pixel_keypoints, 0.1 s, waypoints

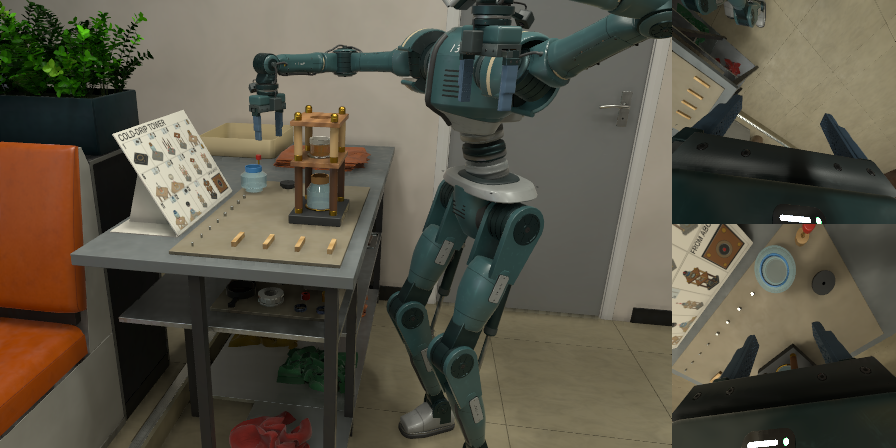R -206 -276 1713, 0 94 35, 64 -26 73, 75. L 258 -218 973, -2 94 34, 35 32 -88, 110. Base. Camera 534, 2 -94 -34

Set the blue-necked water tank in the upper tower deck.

R418328533408389533430382532 L653204500 B500500500
